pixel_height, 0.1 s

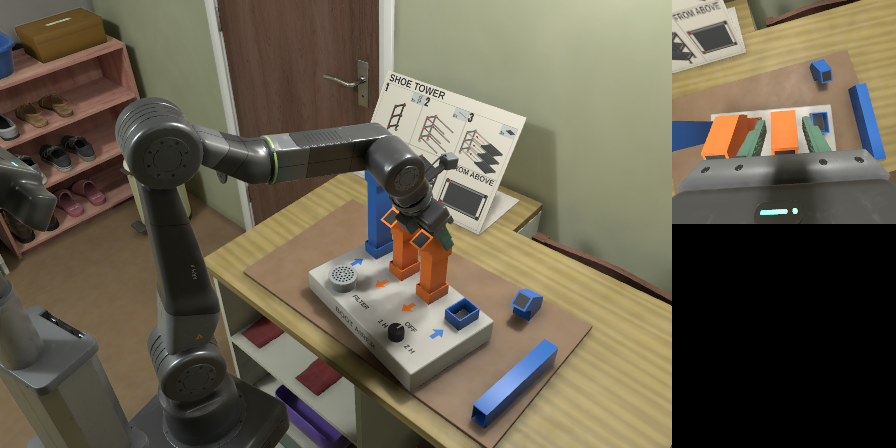R 157 731 869, 38 89 27, 57 0 -82, 51. Base. Camera 956, -3 62 78, 100 5 0

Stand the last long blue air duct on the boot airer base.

R440212277502504500500 B500500500
